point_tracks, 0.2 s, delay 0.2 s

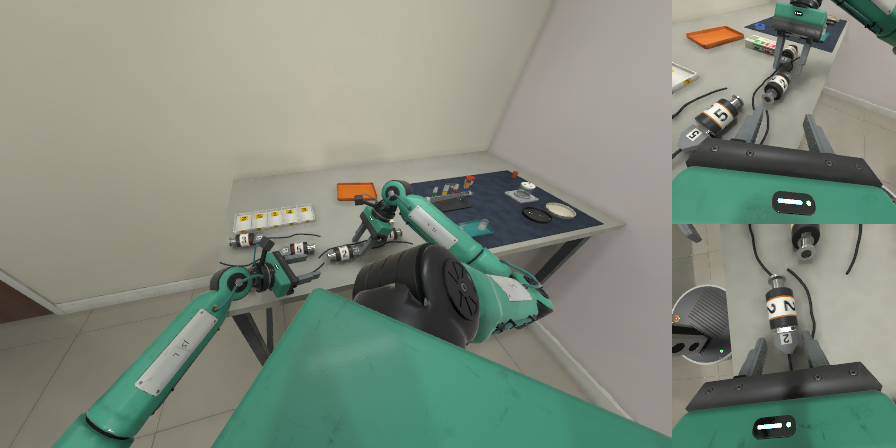R 76 69 730, -47 76 45, -29 -62 73, 52. L -75 118 626, 72 -5 69, 58 58 -57, 59. Camera 1373, 0 -76 -65
0: (378.8, 215.7, 0.675)
1: (362.4, 252.0, 0.703)
2: (354.3, 236.8, 0.756)
10: (268.2, 274.1, 0.544)
11: (315.6, 275.5, 0.604)
12: (301.0, 255.9, 0.649)

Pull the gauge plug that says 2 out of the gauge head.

0: (376.7, 221.9, 0.688)
1: (360.7, 257.3, 0.717)
2: (352.8, 241.9, 0.769)
10: (268.1, 274.1, 0.544)
11: (315.5, 275.5, 0.604)
12: (301.0, 255.9, 0.649)
